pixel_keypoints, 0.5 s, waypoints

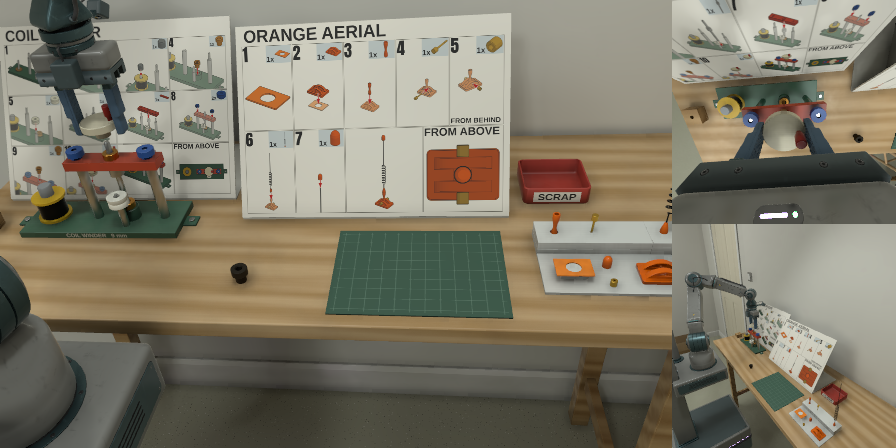R -352 -148 917, 9 80 59, 99 -1 -14, 55. Camera 572, -9 -80 -59

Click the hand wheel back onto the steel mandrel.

R241245507248361506288359507
